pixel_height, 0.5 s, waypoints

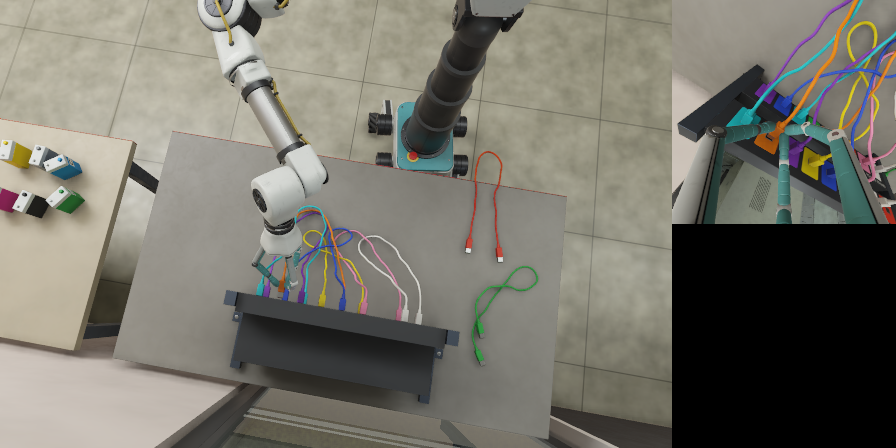R -119 1036 69, -2 86 -51, 100 0 -4, 7, tips 0 -20 199, 6 2 198, -2 2 196. Base. Camera 1218, 0 98 20, 100 0 0

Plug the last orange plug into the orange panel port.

R284290182501502501499t500520494i488485492m511486493 B500500500
